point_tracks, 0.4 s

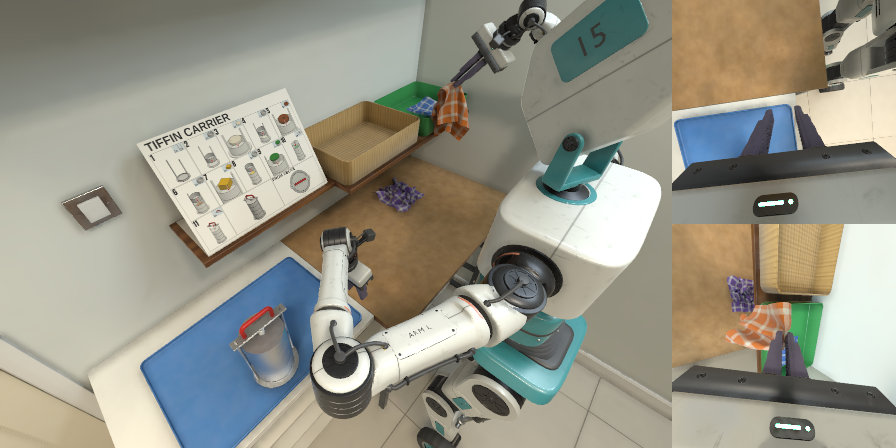R 398 -470 1011, -40 27 88, -51 -86 3, 7. L 60 189 882, 22 58 79, 71 46 -54, 40. Base. Camera 900, -5 -73 -69
0: (486.2, 52.7, 0.905)
1: (458.1, 83.7, 1.010)
2: (453.8, 76.8, 1.011)
10: (347.8, 269.6, 0.788)
11: (363.6, 294.8, 0.866)
12: (348.2, 282.9, 0.898)
base: (0.000, 0.000, 0.000)

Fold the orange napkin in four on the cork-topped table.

0: (477.6, 44.4, 0.934)
1: (447.8, 70.9, 1.039)
2: (444.4, 64.0, 1.035)
10: (347.8, 269.6, 0.788)
11: (363.6, 294.9, 0.866)
12: (348.2, 283.0, 0.898)
